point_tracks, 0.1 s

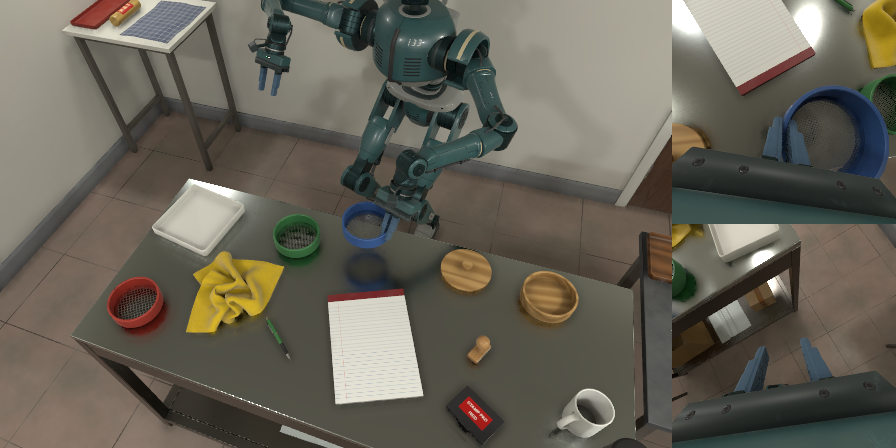R -229 -452 1612, -24 85 47, -79 -45 41, 45. L 137 28 1304, -25 85 46, -77 -46 43, 7. Base. Camera 1162, -5 -63 -78
0: (273.2, 51.9, 1.557)
1: (274.0, 91.6, 1.599)
2: (259.7, 85.2, 1.626)
10: (399.2, 194.2, 1.249)
11: (381.2, 230.8, 1.310)
12: (389.4, 235.5, 1.298)
base: (0.000, 0.000, 0.000)

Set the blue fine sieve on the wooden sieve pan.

0: (273.1, 51.9, 1.556)
1: (274.0, 91.6, 1.599)
2: (259.6, 85.1, 1.625)
10: (399.3, 194.3, 1.249)
11: (382.3, 231.4, 1.308)
12: (388.3, 234.9, 1.300)
base: (0.005, -0.003, 0.015)
